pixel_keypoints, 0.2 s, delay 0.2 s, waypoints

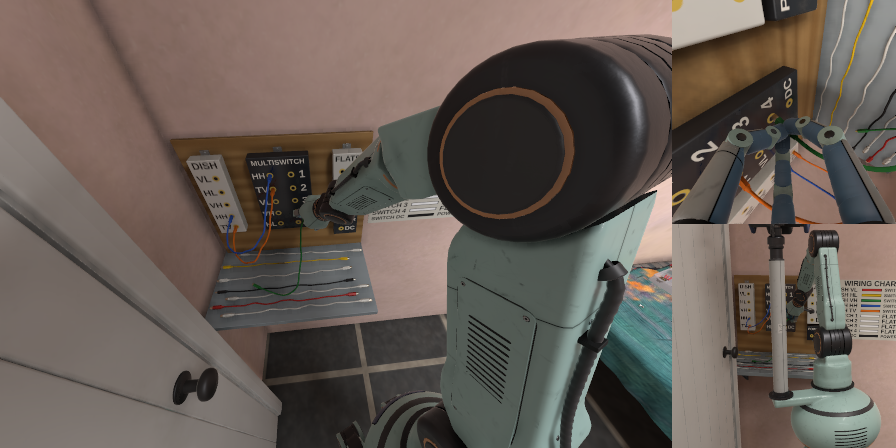R -92 -24 694, -41 8 91, -47 84 -28, 0, tips 0 -3 144, 10 2 146, -8 3 146. Base. Head -25 43. Camera 1544, 0 -73 -69

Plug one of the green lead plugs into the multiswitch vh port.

R475487524462480516454504499t500524481i465483469m536482466 B500500500
